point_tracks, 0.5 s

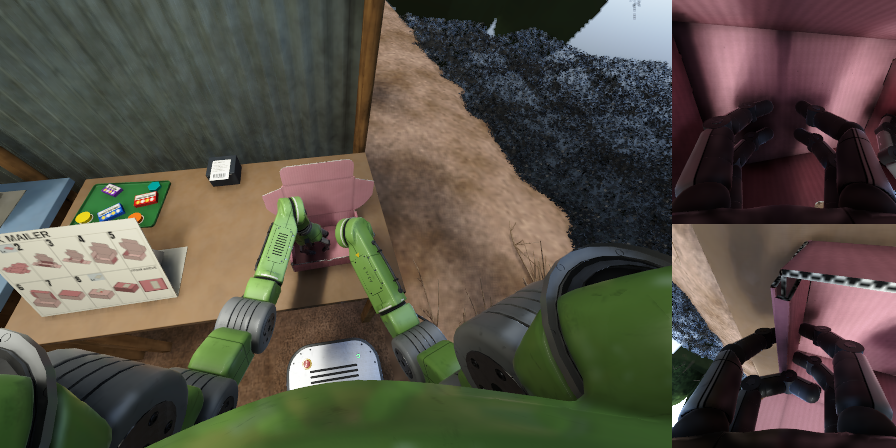R 93 34 874, 19 4 98, -93 32 17, 8, tips 19 0 141, 18 24 149, -18 17 146, -18 22 97. L -67 83 884, 24 47 85, 96 -27 -12, 24, tips 19 20 147, 18 -20 146, -18 -20 146, -18 20 146. Base. Camera 818, 0 -52 -85
0: (357.0, 232.2, 0.757)
1: (364.0, 231.1, 0.872)
2: (356.8, 233.5, 0.877)
3: (0.019, 0.000, 0.141)
4: (0.018, 0.024, 0.149)
5: (-0.018, 0.017, 0.146)
6: (-0.018, 0.022, 0.097)
10: (305.8, 231.0, 0.782)
11: (322.4, 243.8, 0.881)
12: (311.3, 246.9, 0.886)
13: (0.019, 0.020, 0.147)
14: (0.018, -0.020, 0.146)
15: (-0.018, -0.020, 0.146)
16: (-0.018, 0.020, 0.146)
base: (0.000, 0.000, 0.000)

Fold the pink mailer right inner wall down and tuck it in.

0: (356.4, 233.5, 0.768)
1: (362.5, 233.0, 0.884)
2: (357.4, 234.7, 0.887)
3: (0.018, 0.014, 0.130)
4: (0.018, 0.017, 0.148)
5: (-0.018, 0.005, 0.142)
6: (-0.018, 0.022, 0.100)
10: (305.9, 232.0, 0.785)
11: (322.8, 244.6, 0.884)
12: (311.2, 247.8, 0.889)
14: (0.018, -0.022, 0.147)
15: (-0.018, -0.026, 0.149)
16: (-0.018, 0.020, 0.147)
